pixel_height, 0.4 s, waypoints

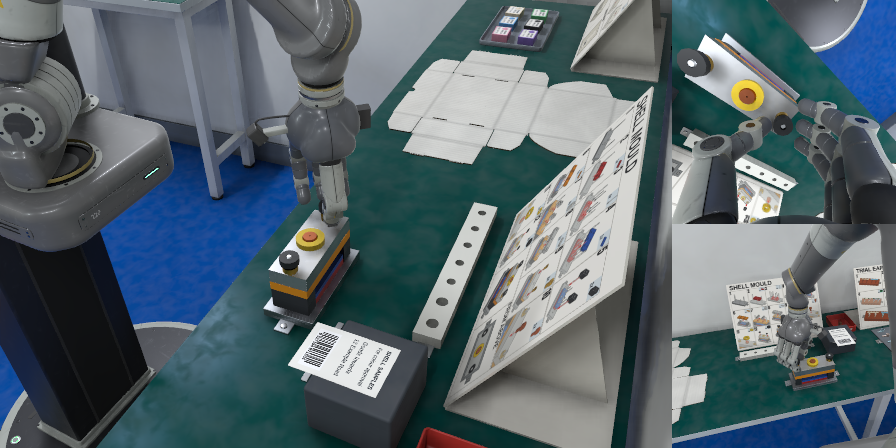R -38 552 767, -1 100 8, -22 -8 97, 33, tips 0 -29 176, 30 26 178, 0 27 179, -30 27 178. Camera 670, -3 61 79, 100 5 0

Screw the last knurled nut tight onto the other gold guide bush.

R326199117500461500488t500506500i500496500m500494500r500494500
